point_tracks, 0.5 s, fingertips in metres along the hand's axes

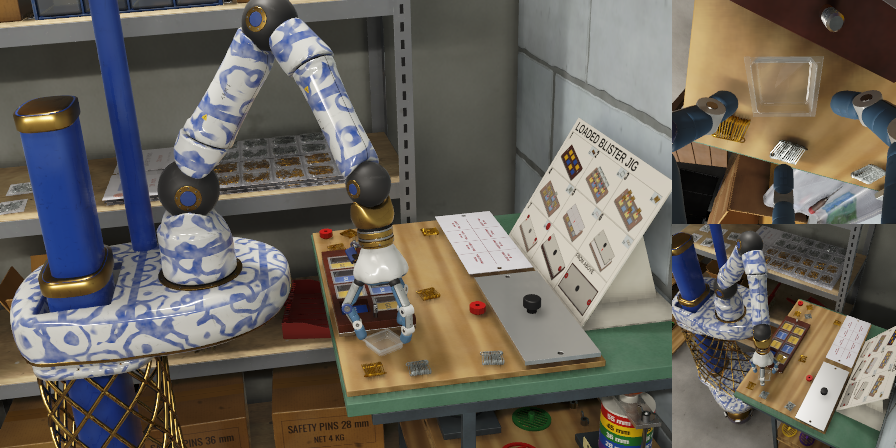R 91 176 1392, 15 96 23, 99 -15 -3, 78, tips 0 -47 147, 41 24 147, -41 23 147. Base. Camera 766, -6 -92 -39
0: (378.4, 259.6, 1.364)
1: (359.7, 330.7, 1.393)
2: (416.7, 322.5, 1.390)
3 thumb: (0.000, -0.047, 0.147)
4 index: (0.041, 0.024, 0.147)
5 middle: (-0.041, 0.023, 0.147)
base: (0.000, 0.000, 0.000)

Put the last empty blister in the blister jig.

0: (378.6, 268.4, 1.370)
1: (360.2, 339.2, 1.399)
2: (417.0, 330.5, 1.397)
4 index: (0.040, 0.024, 0.147)
